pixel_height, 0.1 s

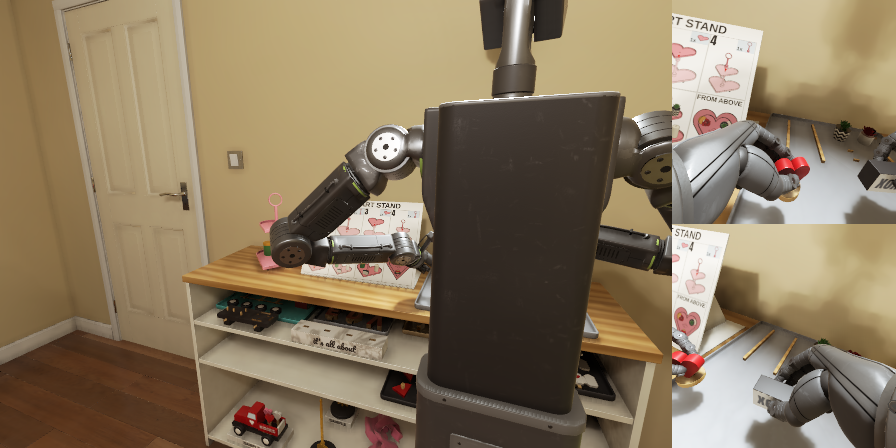R 447 357 913, -48 87 14, 34 3 94, 18, tips 13 23 104, 20 53 105, 5 54 105, -9 35 47, -18 35 43. L 307 365 952, 77 64 0, -1 2 -100, 9, tips 13 -26 104, 20 -48 106, 5 -48 105, -8 -35 47, -18 -35 43. Base. Camera 463, 0 22 98, 100 2 0

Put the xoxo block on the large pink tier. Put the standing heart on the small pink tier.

R494272105500500500485t502512496i499494498m500494498r500500500l500500500 L441270099500500500491t501488496i499507498m500506497r500501501l500500500 B500500500
